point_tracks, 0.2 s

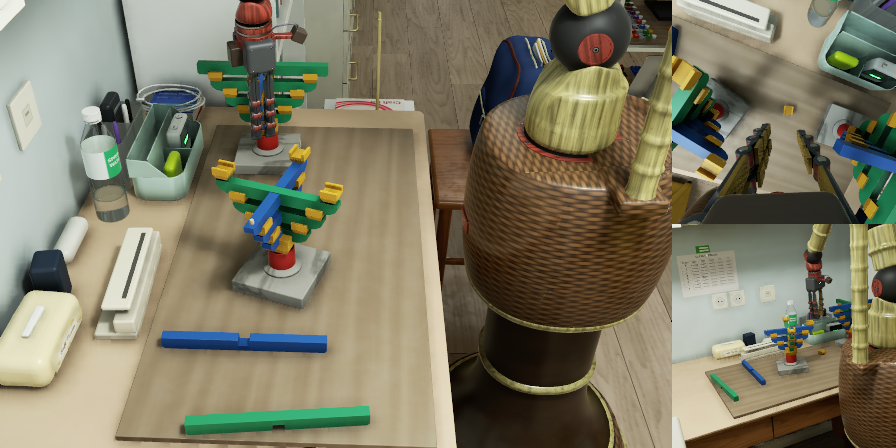R -145 -195 1428, -2 76 65, -34 -62 71, 41. Camera 955, 0 -79 -61
0: (254.9, 62.3, 1.350)
1: (262.6, 128.1, 1.406)
2: (253.8, 111.1, 1.450)

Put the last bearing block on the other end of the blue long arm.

0: (250.4, 84.4, 1.390)
1: (256.3, 147.3, 1.448)
2: (251.6, 129.2, 1.492)
